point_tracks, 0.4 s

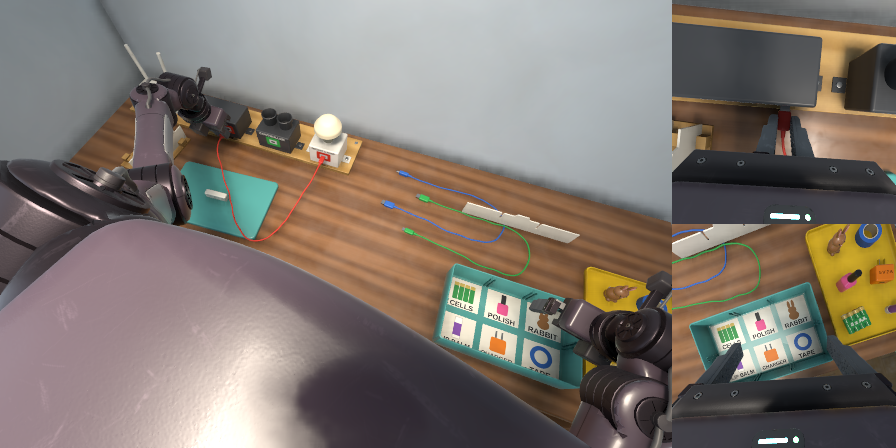R 401 174 564, 19 19 96, 83 50 -26, 110. L -318 -255 919, 12 16 98, 94 31 -16, 16. Base. Head 34 62. Camera 748, 0 -47 -88
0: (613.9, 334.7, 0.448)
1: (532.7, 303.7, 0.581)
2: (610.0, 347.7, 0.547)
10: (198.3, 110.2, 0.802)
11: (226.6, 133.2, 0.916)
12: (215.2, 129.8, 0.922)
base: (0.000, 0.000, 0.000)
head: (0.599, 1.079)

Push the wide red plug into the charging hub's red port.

0: (613.7, 334.5, 0.448)
1: (532.6, 303.7, 0.581)
2: (610.0, 347.7, 0.547)
10: (201.9, 105.8, 0.809)
11: (227.1, 128.2, 0.925)
12: (220.8, 126.4, 0.928)
base: (0.000, 0.000, 0.001)
head: (0.597, 1.079)
